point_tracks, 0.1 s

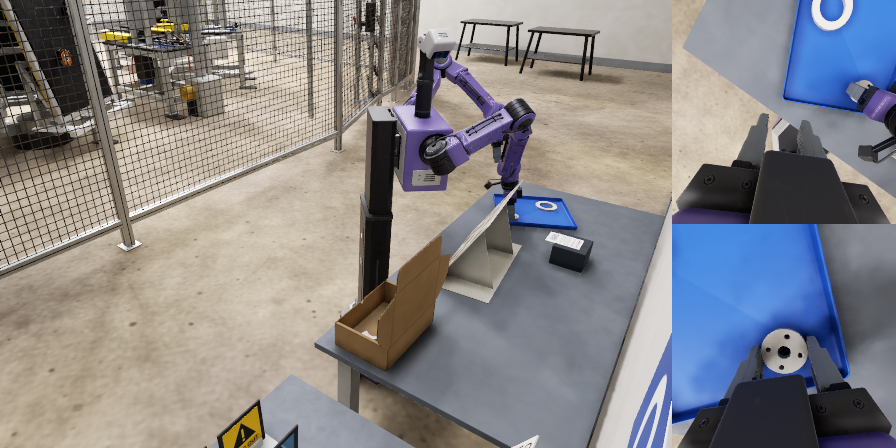R 734 -40 2046, 20 89 41, -31 45 -84, 57. L 708 -290 2145, 20 88 43, -18 47 -87, 39. Base. Camera 1733, 0 -88 -47
0: (508.9, 186.9, 1.997)
1: (510.4, 209.4, 2.078)
2: (510.3, 217.4, 2.013)
10: (494.5, 130.7, 2.093)
11: (496.9, 159.3, 2.120)
12: (495.5, 154.6, 2.171)
base: (0.000, 0.000, 0.000)

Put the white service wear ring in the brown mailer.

0: (508.9, 186.7, 1.997)
1: (510.5, 209.7, 2.073)
2: (510.3, 216.6, 2.017)
